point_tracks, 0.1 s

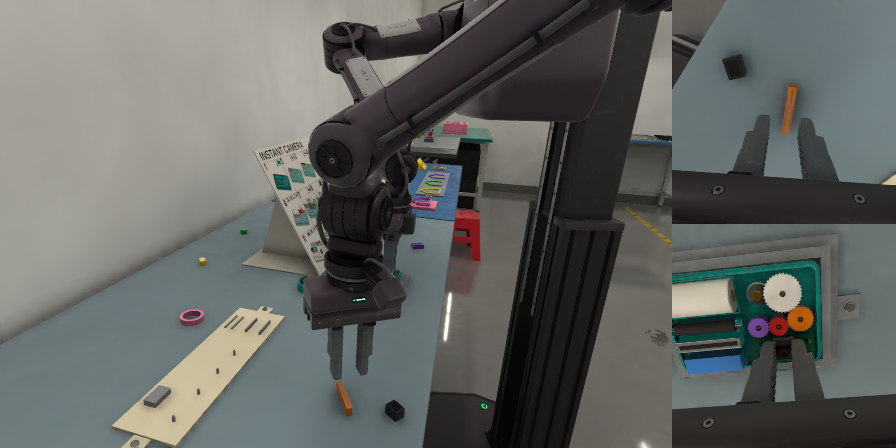R 112 86 874, -2 95 31, 31 -29 91, 13. L 17 181 534, -3 95 31, -96 6 -29, 24. Base. Camera 391, 3 -95 -31
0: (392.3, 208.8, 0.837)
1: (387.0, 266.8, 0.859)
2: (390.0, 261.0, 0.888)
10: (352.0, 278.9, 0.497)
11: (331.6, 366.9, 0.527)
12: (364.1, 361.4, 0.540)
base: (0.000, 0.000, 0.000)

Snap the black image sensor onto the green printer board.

0: (392.4, 209.9, 0.838)
1: (387.6, 266.7, 0.865)
2: (389.5, 263.1, 0.884)
10: (351.8, 279.1, 0.497)
11: (331.5, 367.1, 0.527)
12: (364.1, 361.5, 0.540)
